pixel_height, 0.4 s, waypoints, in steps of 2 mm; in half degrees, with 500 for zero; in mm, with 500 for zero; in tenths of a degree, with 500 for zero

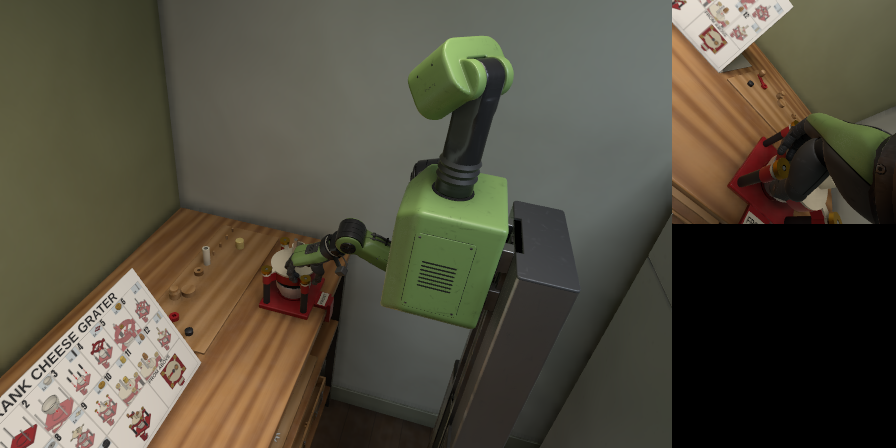R -10 851 992, 2 97 24, -98 -4 20, 37, tips 15 20 124, 24 73 125, 6 73 125, -10 40 66. Base. Camera 1849, 5 56 83, 100 -9 0

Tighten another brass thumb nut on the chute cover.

R304278499502497499501t500500500i500500500r500500500
